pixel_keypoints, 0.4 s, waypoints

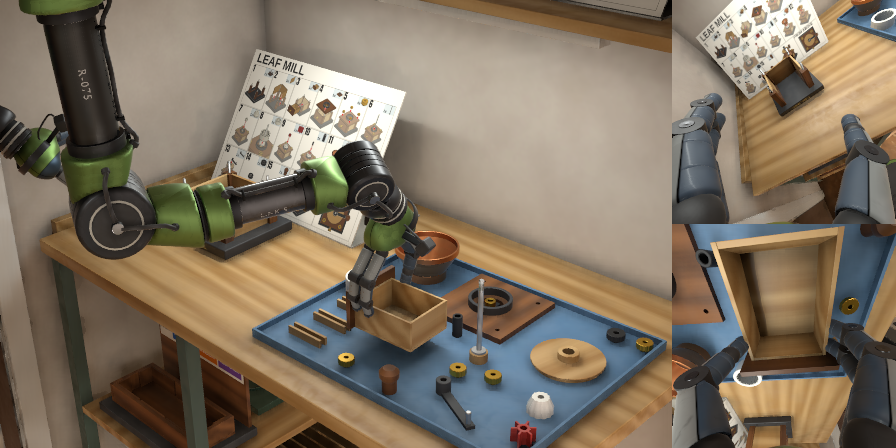R 76 103 1596, -4 87 49, -68 34 -65, 81, tips 0 -47 145, 12 52 147, -12 52 146. L -398 -97 1754, 70 15 70, 30 83 -48, 126, tips 0 75 145, 12 -74 147, -12 -74 147. Base. Camera 880, -3 -90 -44

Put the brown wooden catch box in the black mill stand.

R493428546500512543480547542t500533493i500470497m500470497 L202392500274465500257362500i500500500m500500500 B500500500
